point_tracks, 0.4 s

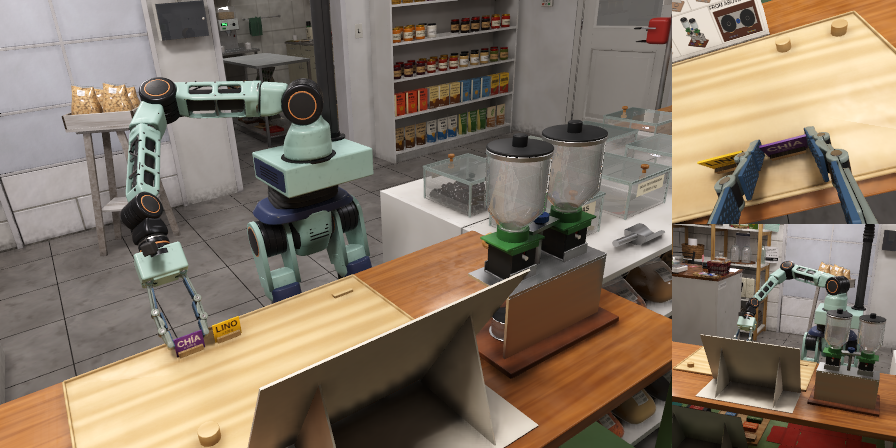R -301 218 1043, 41 87 -27, -85 27 -44, 56. Base. Camera 647, -8 -91 -41
0: (165.3, 277.7, 1.075)
1: (203.3, 324.6, 1.060)
2: (165.9, 338.4, 1.026)
base: (0.000, 0.000, 0.000)

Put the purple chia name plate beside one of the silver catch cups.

0: (164.4, 267.7, 1.064)
1: (200.4, 315.8, 1.047)
2: (167.3, 327.8, 1.017)
